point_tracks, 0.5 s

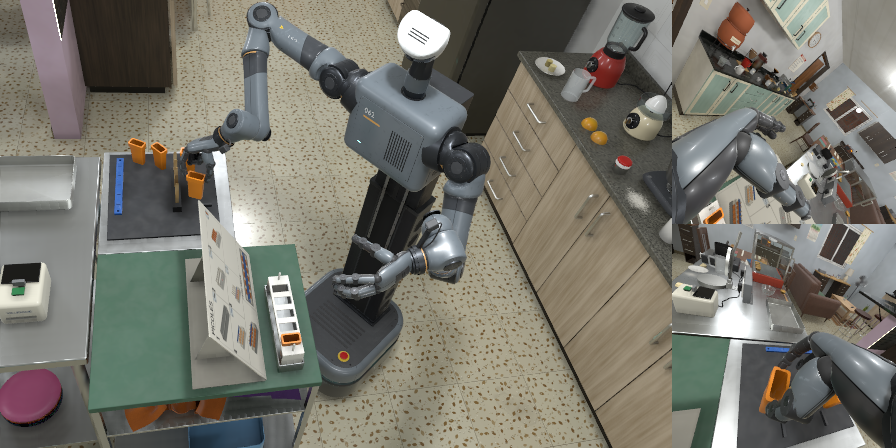R -408 -146 1699, -25 80 54, -93 -35 9, 31, tips 17 11 124, 26 74 125, 6 44 63, -13 42 57. L 26 80 1261, -94 -27 23, 35 -76 55, 96, tips 17 13 122, 29 -106 123, 6 -107 125, -18 -107 121. Base. Camera 2351, 17 -64 -75
0: (199.6, 136.4, 1.634)
1: (202.7, 175.9, 1.697)
2: (186.5, 169.9, 1.702)
3: (0.017, 0.011, 0.124)
4: (0.026, 0.074, 0.125)
5: (0.006, 0.044, 0.063)
6: (-0.013, 0.042, 0.057)
10: (400.6, 276.0, 1.233)
11: (356.0, 239.1, 1.292)
12: (337.7, 281.8, 1.229)
13: (0.017, 0.013, 0.122)
14: (0.029, -0.106, 0.123)
15: (0.006, -0.107, 0.125)
16: (-0.018, -0.107, 0.121)
base: (0.000, 0.000, 0.000)

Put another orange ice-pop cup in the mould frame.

0: (224.9, 147.7, 1.623)
1: (225.7, 186.1, 1.688)
2: (213.9, 182.4, 1.689)
3: (0.019, 0.024, 0.123)
4: (0.025, 0.061, 0.122)
6: (-0.013, 0.041, 0.057)
10: (400.7, 276.0, 1.232)
11: (356.0, 239.0, 1.292)
12: (337.7, 281.8, 1.228)
